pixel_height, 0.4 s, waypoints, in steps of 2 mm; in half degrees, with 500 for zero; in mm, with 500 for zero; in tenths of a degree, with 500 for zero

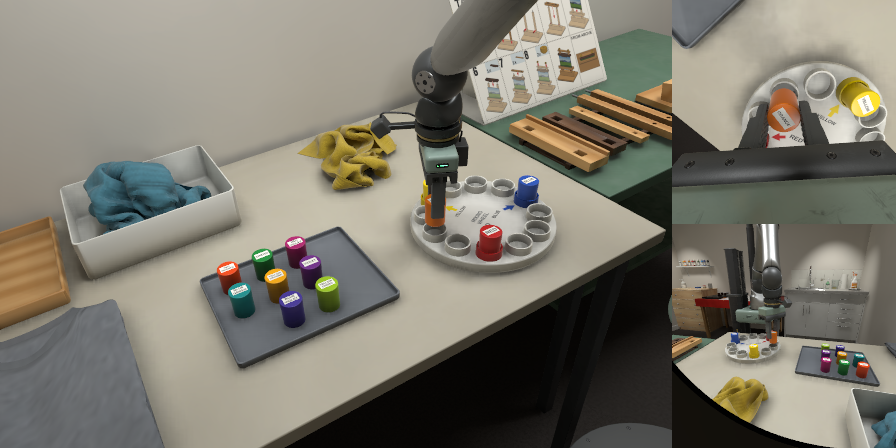R 122 512 726, 0 100 0, 2 0 100, 33. Base. Camera 1361, -5 60 80, 100 9 0

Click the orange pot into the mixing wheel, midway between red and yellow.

R434219408500500500467 B500500500
